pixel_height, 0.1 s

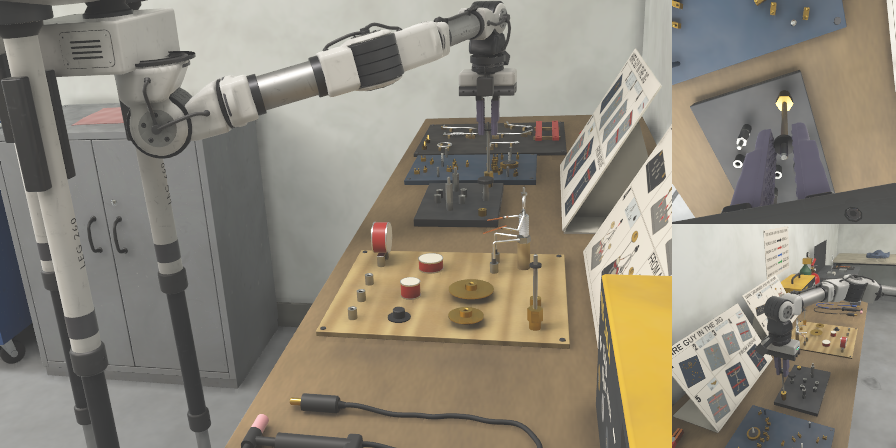R 286 388 1567, 0 100 0, 95 1 -32, 15. Base. Camera 521, -3 34 94, 100 8 0

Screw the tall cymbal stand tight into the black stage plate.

R487128133499500500515 B500500500
